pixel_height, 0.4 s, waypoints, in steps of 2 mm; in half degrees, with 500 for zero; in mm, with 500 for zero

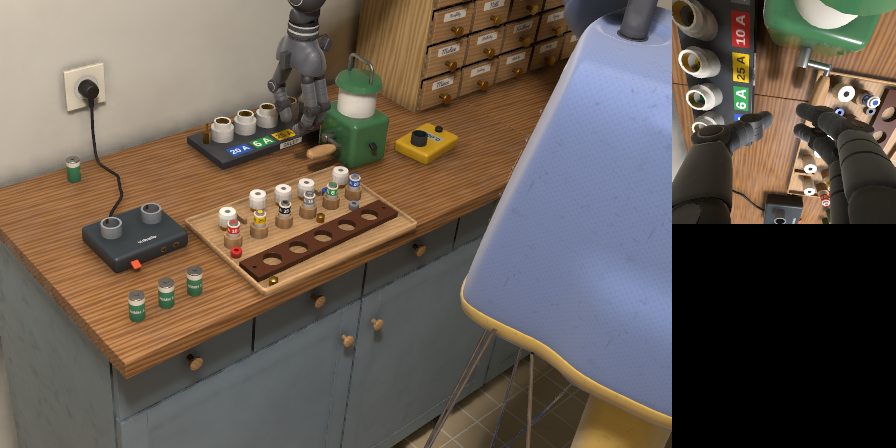R -3 837 1561, -1 100 1, 72 1 -69, 28, tips 0 -26 177, 15 25 178, -15 24 178. Camera 1817, 5 57 82, 100 -9 0

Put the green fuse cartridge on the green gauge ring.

R332167475500512499501t500500500i500499500m500500500
